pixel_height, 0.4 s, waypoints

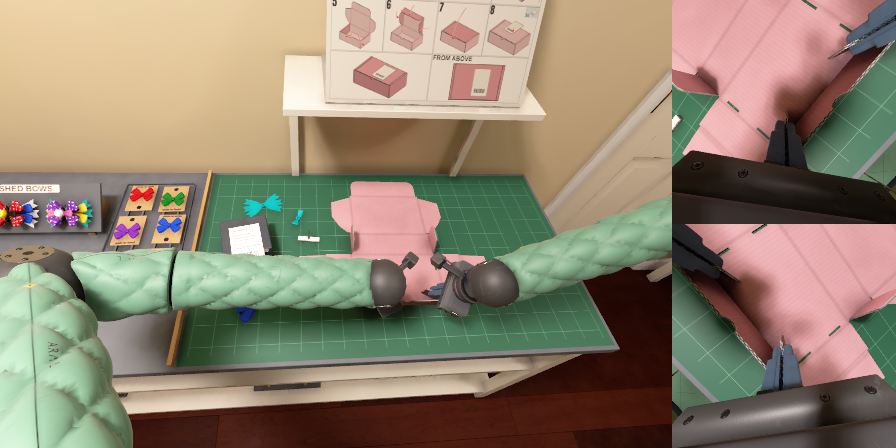R 292 734 353, -19 92 34, 40 -24 89, 2. L 153 735 348, 16 92 35, 48 24 -85, 2. Base. Camera 796, 6 80 60, 100 -7 0

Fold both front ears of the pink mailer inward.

R433293057499489495499 L378294057500510505499 B500500500
